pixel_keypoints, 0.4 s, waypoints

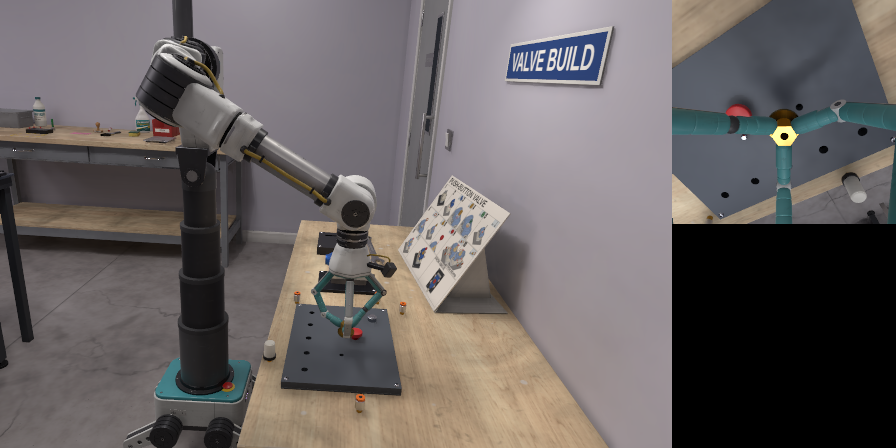R 19 230 938, -5 95 30, -87 10 -48, 14, tips 0 -13 166, 12 7 167, -12 7 167. Base. Camera 1431, 6 -95 -31

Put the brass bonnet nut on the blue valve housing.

R514542581512615579509620578t500506497i493496496m506496496 B500500500
